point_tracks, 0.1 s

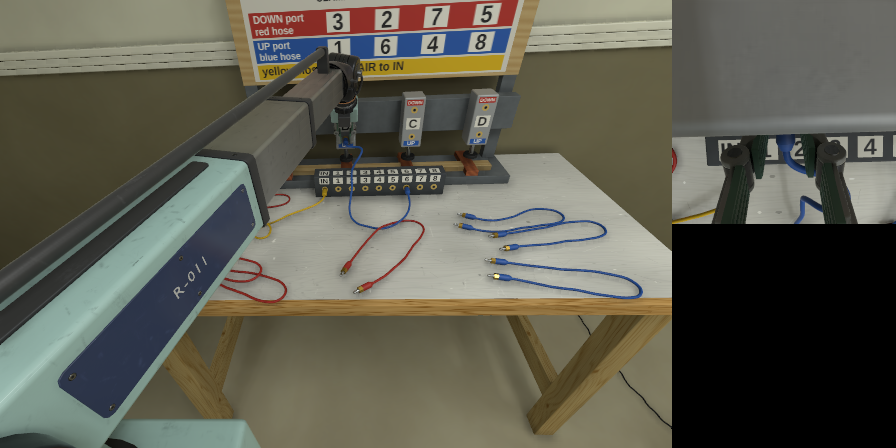R 28 -258 948, 5 45 89, 100 -2 -5, 24. Base. Camera 563, -5 -78 -62
0: (343.1, 105.3, 0.840)
1: (337.0, 136.8, 0.949)
2: (351.7, 136.3, 0.946)
base: (0.000, 0.000, 0.000)

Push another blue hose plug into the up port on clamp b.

0: (343.1, 105.4, 0.840)
1: (336.5, 136.9, 0.949)
2: (352.2, 136.4, 0.946)
